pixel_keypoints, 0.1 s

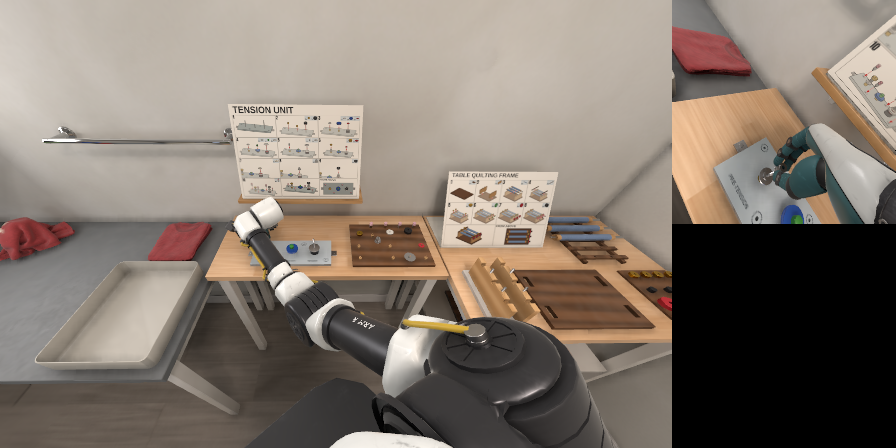R -254 53 821, -2 74 68, -45 -61 65, 4, tips 15 37 124, 24 56 125, 6 57 125, -10 42 56, -22 41 51. Base. Head -37 41. Camera 1483, 1 -74 -67

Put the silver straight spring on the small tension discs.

R423485502431523506430520497t501511496i499494498m500495498r500500500l501499501 B500500500
